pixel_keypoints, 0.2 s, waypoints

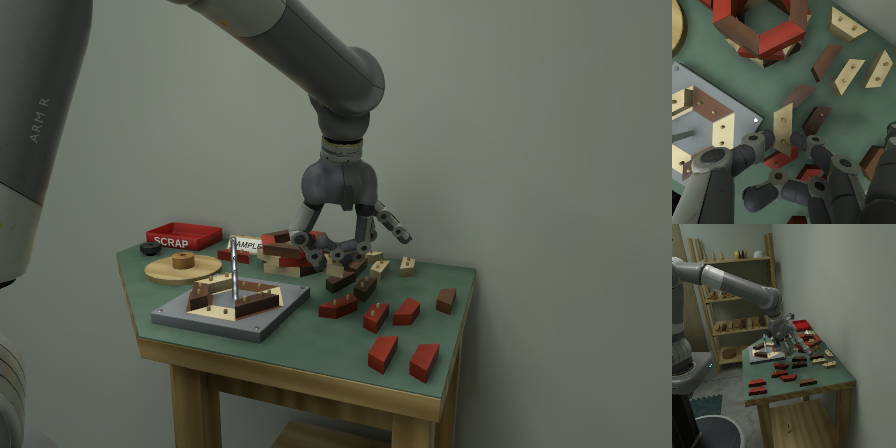R -2 54 830, -6 87 49, 98 -4 19, 19, tips 0 -24 175, 30 126 155, 0 18 178, -30 -25 119. Camera 336, 1 -97 -25

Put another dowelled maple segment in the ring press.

R467453466457557469472556466t500510496i500500501m500486495r500500500
